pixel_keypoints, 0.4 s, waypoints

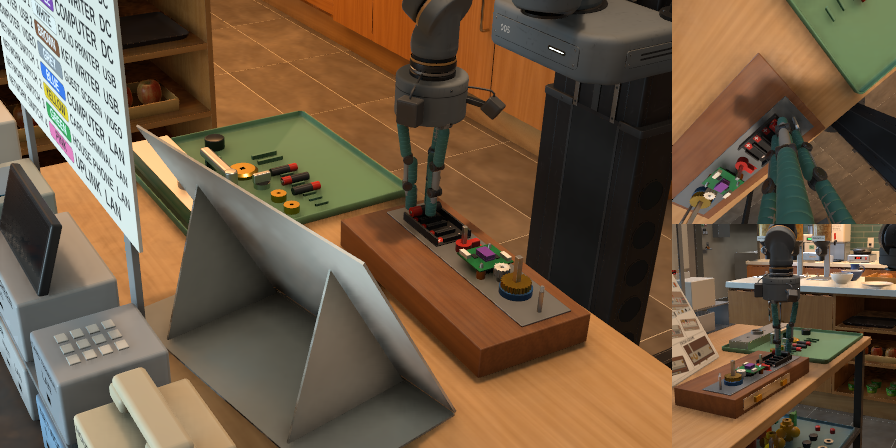R 129 -34 1437, -2 87 48, -46 -44 77, 22. Camera 1567, 1 -87 -49

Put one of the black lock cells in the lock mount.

R591352500596475497577454503
